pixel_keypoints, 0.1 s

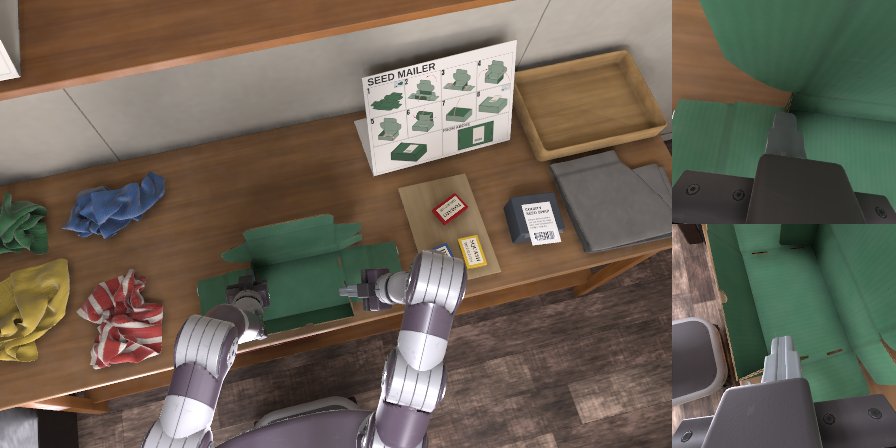R 26 163 1311, -69 13 71, -7 -99 11, 0. L -216 132 1352, -11 -38 92, 99 -15 6, 0. Base. Camera 1390, 0 -37 -93

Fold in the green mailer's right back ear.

R561576506523587503523574505 L412613504417577504409579504 B500500500
